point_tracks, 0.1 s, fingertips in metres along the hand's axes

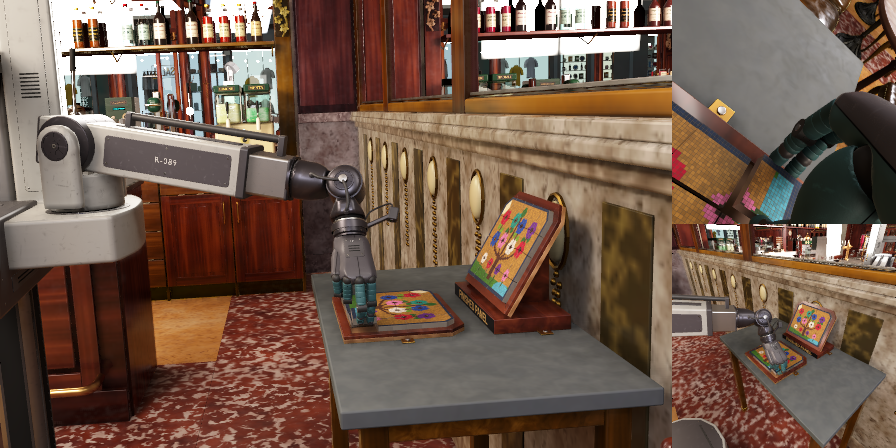R 49 157 1274, 3 94 33, 9 32 -94, 38, tips 16 16 122, 24 70 123, 6 70 122, -8 29 65, -17 31 57. Base. Camera 410, -4 -99 -16
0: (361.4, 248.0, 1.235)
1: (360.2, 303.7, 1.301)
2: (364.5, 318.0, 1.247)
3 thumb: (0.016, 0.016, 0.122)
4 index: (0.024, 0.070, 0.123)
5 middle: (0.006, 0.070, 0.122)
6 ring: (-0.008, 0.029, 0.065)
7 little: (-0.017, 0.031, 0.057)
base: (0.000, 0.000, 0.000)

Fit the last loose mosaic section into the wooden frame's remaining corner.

0: (361.6, 250.2, 1.235)
1: (360.8, 307.6, 1.294)
2: (364.2, 318.3, 1.253)
3 thumb: (0.018, 0.037, 0.117)
4 index: (0.023, 0.058, 0.120)
5 middle: (0.006, 0.060, 0.120)
6 ring: (-0.008, 0.029, 0.063)
7 little: (-0.015, 0.031, 0.058)
